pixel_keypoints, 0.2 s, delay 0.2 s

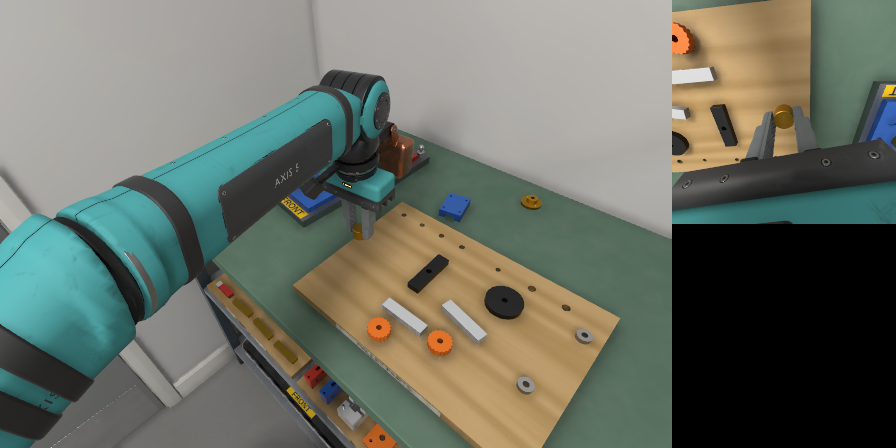R 41 6 675, 9 73 68, -78 -37 50, 24. Camera 560, -8 -73 -68

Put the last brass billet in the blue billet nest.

R488377627498460624489455603
